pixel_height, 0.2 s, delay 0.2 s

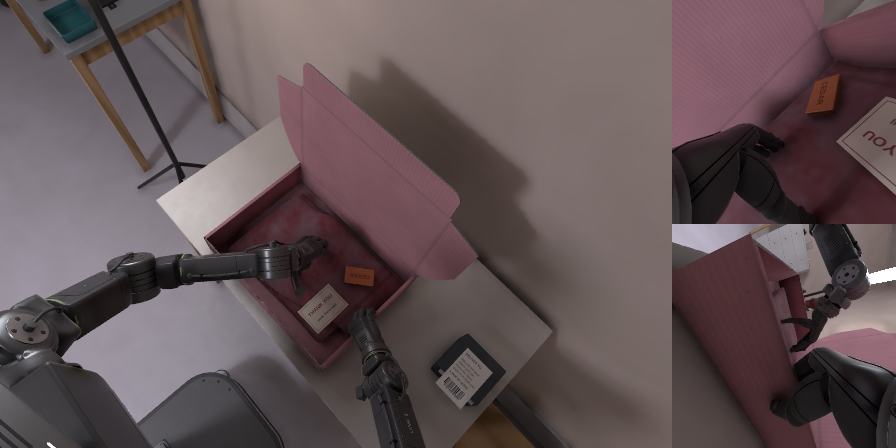R 137 1075 209, 32 82 47, -68 -14 72, 6, tips 13 30 104, 18 47 106, 3 49 106, -10 51 102, -23 50 92. L 3 1101 370, 1 100 2, -73 3 -68, 81, tips 13 7 103, 18 -88 105, 4 -90 106, -11 -90 102, -23 -88 86. Base. Camera 1140, 5 92 40, 100 -6 0

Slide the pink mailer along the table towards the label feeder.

R397350063499501501494t501510497i499492497m501495498r500498499l501497499 L338285035499501501500t502499500i500499500m500502501r500500500l500500500 B500500500
